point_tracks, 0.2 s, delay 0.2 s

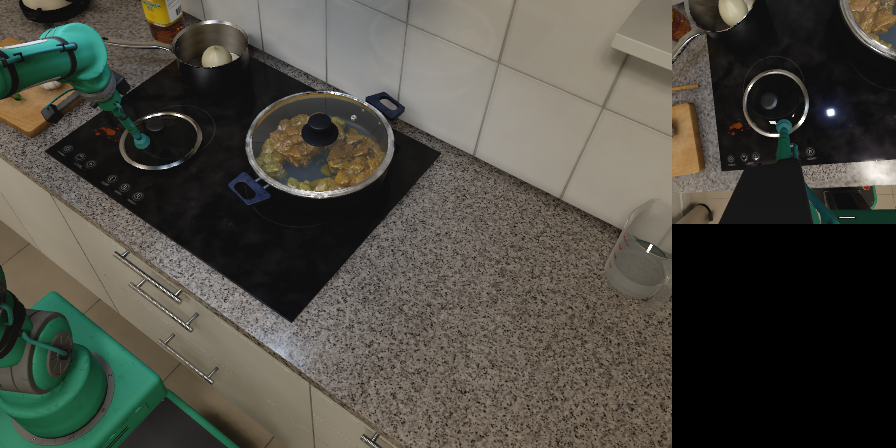R -400 -170 1261, 7 33 94, 80 54 -25, 40. Camera 974, 0 -60 -80
0: (118.1, 111.6, 1.148)
1: (131.0, 133.6, 1.268)
2: (152.1, 148.3, 1.253)

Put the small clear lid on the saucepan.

0: (119.8, 113.2, 1.155)
1: (132.3, 135.1, 1.275)
2: (153.3, 149.7, 1.260)
